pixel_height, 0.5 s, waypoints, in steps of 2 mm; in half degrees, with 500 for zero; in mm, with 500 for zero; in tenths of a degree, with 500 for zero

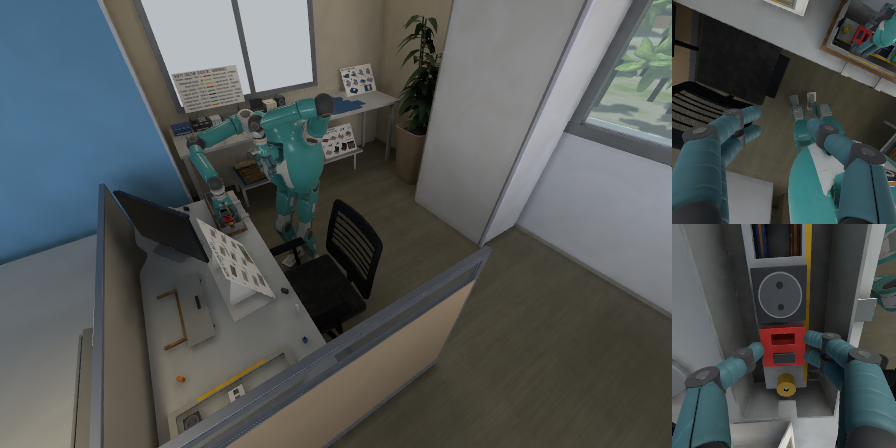R -643 1014 1222, -1 100 1, 85 0 53, 42, tips 0 -30 145, 12 29 146, -12 29 146. L -354 697 1187, 0 100 -1, -77 0 64, 51, tips 0 35 145, 12 -33 147, -12 -34 147. Base. Camera 1815, -2 66 75, 100 3 0

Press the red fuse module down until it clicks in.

R227217402500500500488t500499500i500501500m500501500 L266170559500500500501t500500500i500500500m500500500 B500500500
